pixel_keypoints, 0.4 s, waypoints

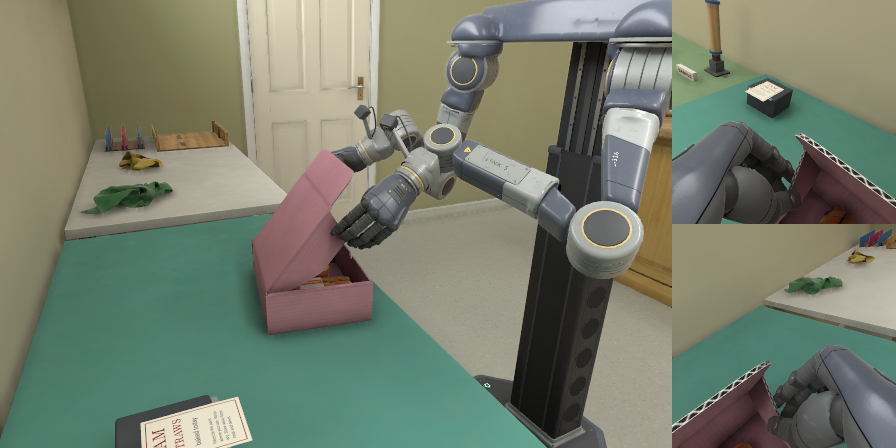R -52 -70 1047, -51 83 -24, -72 -26 65, 2, tips 14 34 125, 21 54 127, 5 47 123, -12 47 121, -28 49 109. L 10 11 832, -70 59 40, 26 -32 91, 1, tips 15 -36 125, 22 -56 127, 4 -47 124, -13 -48 121, -28 -49 110. Base. Camera 485, 0 -94 -35

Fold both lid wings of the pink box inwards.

R511418518488484520483482515t500519493i499485494m500500500r500499500l500500500 L565487524518544524516549530t502481493i499515494m500500500r500500500l500500500 B500500500
